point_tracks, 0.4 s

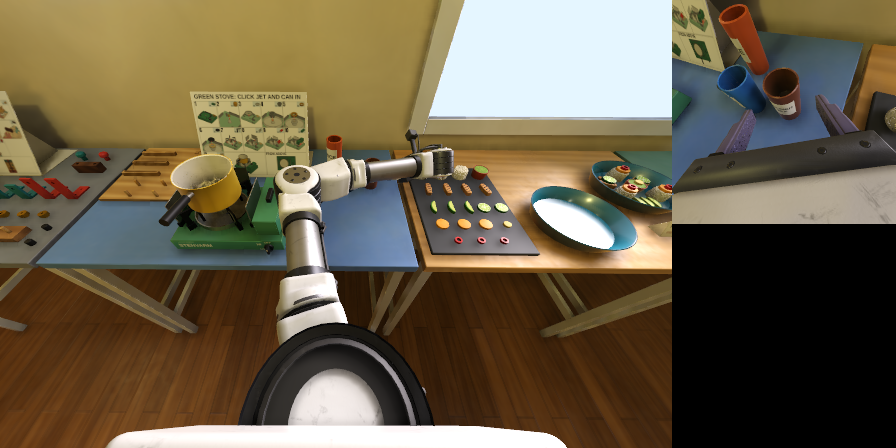R 162 -188 760, -43 -16 89, 85 -41 34, 85. Base. Head 0 50. Camera 574, 0 -64 -77
0: (408.3, 165.2, 0.654)
1: (370.5, 172.9, 0.743)
2: (394.3, 162.9, 0.778)
base: (0.000, 0.000, 0.000)
head: (0.001, 0.872)

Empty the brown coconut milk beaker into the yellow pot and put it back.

0: (409.4, 166.7, 0.659)
1: (371.3, 174.4, 0.746)
2: (394.5, 164.0, 0.783)
